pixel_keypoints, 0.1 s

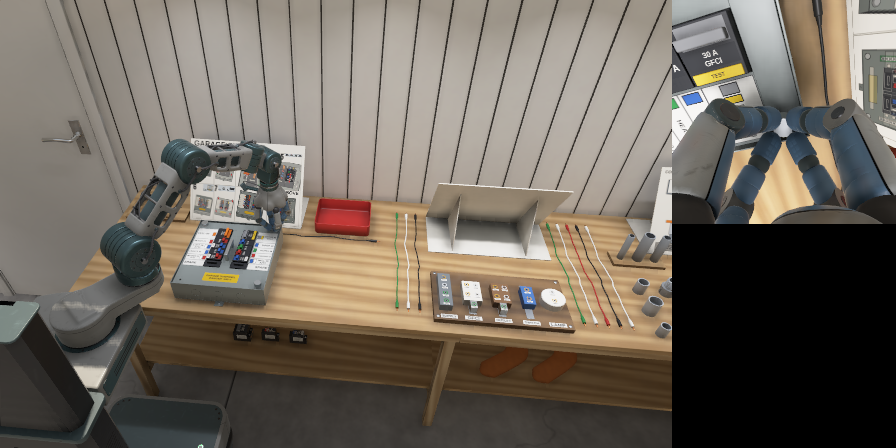R -213 1 1608, 0 76 65, 91 -27 32, 14, tips 0 -17 158, 16 0 158, 0 16 157, -17 0 158. Base. Camera 1939, 1 -76 -65

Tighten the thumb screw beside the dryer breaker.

R434458502434500505441501498t500501499i499500499m500500500r501500500 B500500500
